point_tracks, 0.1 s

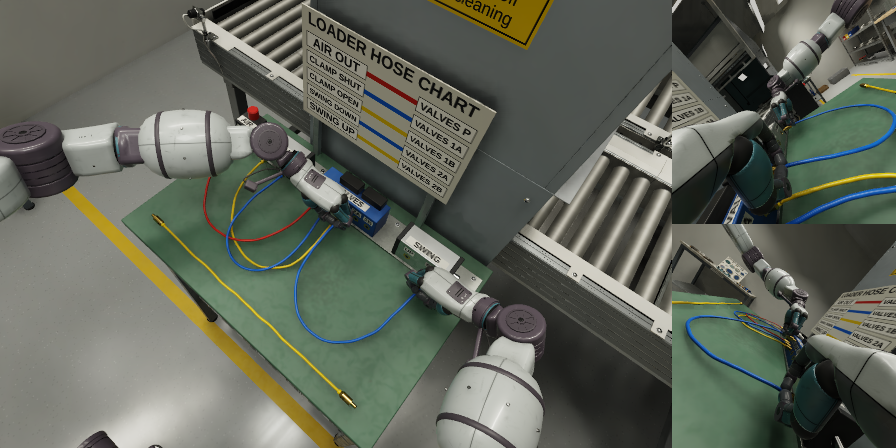R 187 152 910, -28 14 95, -61 -79 -7, 0, tips 25 47 134, 28 64 136, 9 56 78. L 5 1 946, 32 60 73, -79 -25 56, 0, tips 24 -49 133, 28 -64 135, 8 -56 78. Base. Camera 1746, 6 -50 -86
0: (443.8, 290.1, 0.796)
1: (418.4, 292.1, 0.910)
2: (413.2, 285.4, 0.909)
3: (0.025, 0.047, 0.134)
4: (0.028, 0.064, 0.136)
5: (0.009, 0.056, 0.078)
10: (319.8, 190.4, 0.858)
11: (333.9, 222.5, 0.951)
12: (340.5, 224.6, 0.940)
13: (0.024, -0.049, 0.133)
14: (0.028, -0.064, 0.135)
15: (0.008, -0.056, 0.078)
base: (0.000, 0.000, 0.000)

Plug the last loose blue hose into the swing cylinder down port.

0: (442.8, 288.9, 0.798)
1: (417.5, 291.0, 0.913)
2: (412.4, 284.3, 0.912)
3: (0.025, 0.058, 0.129)
4: (0.030, 0.054, 0.129)
5: (0.009, 0.056, 0.077)
13: (0.026, -0.059, 0.128)
14: (0.030, -0.055, 0.130)
